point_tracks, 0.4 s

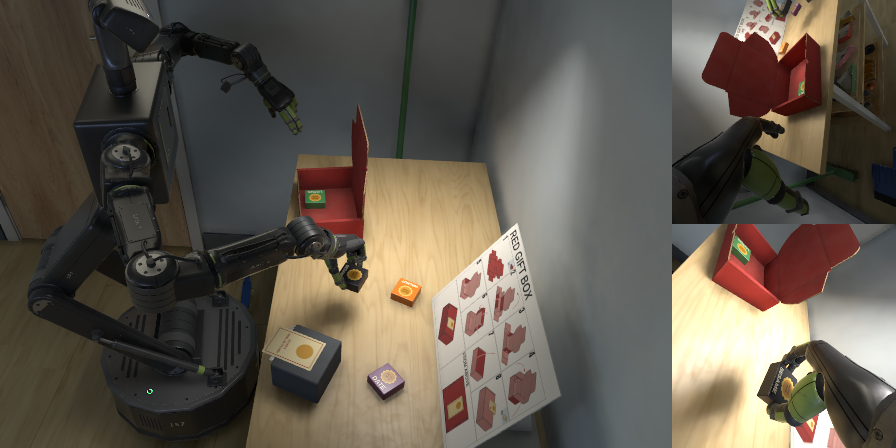R 30 112 1343, 30 78 54, 44 -62 65, 53, tips 15 13 124, 24 80 126, 6 81 125, -10 43 56, -22 42 51. L -154 -308 1786, 26 58 78, -65 -49 58, 96, tips 15 12 123, 24 -106 124, 7 -106 125, -10 -40 66, -21 -39 60. Base. Camera 1888, 2 -74 -67
0: (332.1, 231.4, 1.278)
1: (341.3, 283.4, 1.319)
2: (354.9, 261.8, 1.367)
3: (0.015, 0.013, 0.124)
4: (0.024, 0.080, 0.126)
5: (0.006, 0.081, 0.125)
6: (-0.010, 0.043, 0.056)
7: (-0.022, 0.042, 0.051)
10: (270.5, 91.4, 1.693)
11: (272.7, 113.8, 1.819)
12: (295.9, 128.8, 1.752)
13: (0.015, 0.012, 0.123)
14: (0.024, -0.106, 0.124)
15: (0.007, -0.106, 0.125)
16: (-0.010, -0.040, 0.066)
17: (-0.021, -0.039, 0.060)
base: (0.000, 0.000, 0.000)

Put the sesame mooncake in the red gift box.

0: (322.4, 200.2, 1.359)
1: (335.4, 246.7, 1.409)
2: (342.0, 230.2, 1.450)
3: (0.016, 0.031, 0.122)
4: (0.023, 0.070, 0.124)
5: (0.006, 0.072, 0.123)
6: (-0.010, 0.042, 0.056)
10: (270.6, 91.4, 1.693)
11: (272.7, 113.8, 1.819)
12: (295.9, 128.8, 1.752)
14: (0.023, -0.105, 0.124)
16: (-0.010, -0.041, 0.065)
